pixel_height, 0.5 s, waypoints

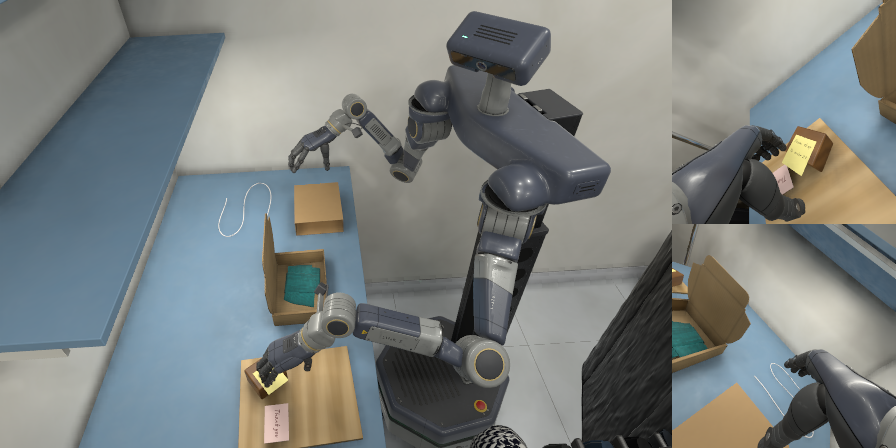R -109 806 1169, -23 97 -10, -89 -25 -38, 96, tips 15 -12 123, 21 106 124, 4 106 125, -13 107 122, -28 104 102. L -142 913 523, -4 100 -1, 99 4 10, 72, tips 15 -3 125, 21 -90 125, 4 -90 125, -13 -91 122, -27 -92 108. Base. Camera 1026, -2 67 74, 100 3 0

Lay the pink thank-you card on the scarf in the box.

R310167219500500500500 L272409078501499496501t500500499i500500500m500500500r500500500l500500500 B501500500
